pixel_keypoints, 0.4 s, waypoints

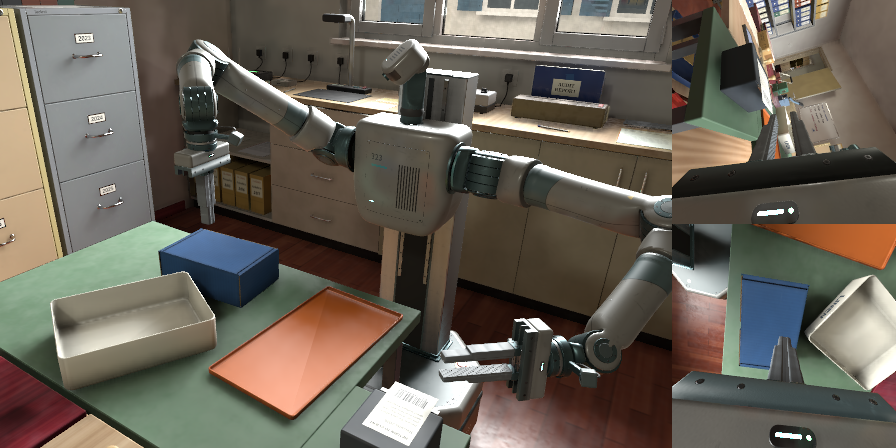R -293 -14 1208, -2 92 40, -46 34 -82, 0. L 184 233 866, -99 4 -15, 1 -95 -30, 24. Base. Camera 1401, 3 -92 -40

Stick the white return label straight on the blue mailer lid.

R368414500 L686733493622729480618765488 B500500500
